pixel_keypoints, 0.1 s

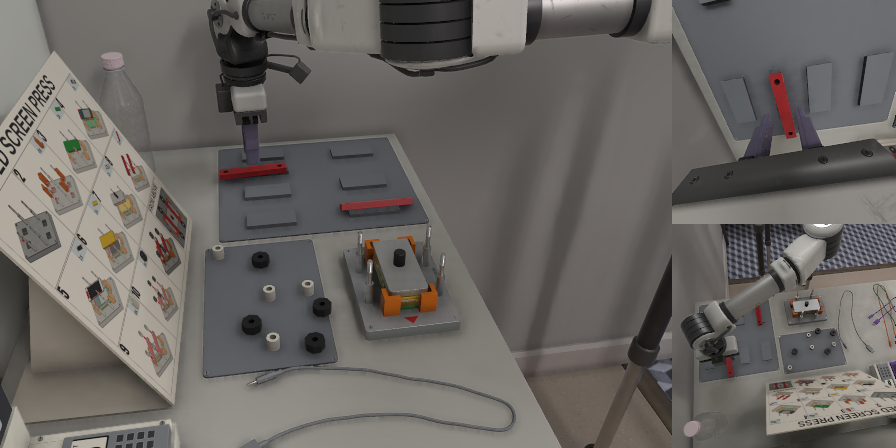R -136 -117 993, 0 82 57, 23 55 -80, 32. Base. Camera 1268, 0 -82 -57

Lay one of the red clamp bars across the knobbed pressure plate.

R409288502 B500500500
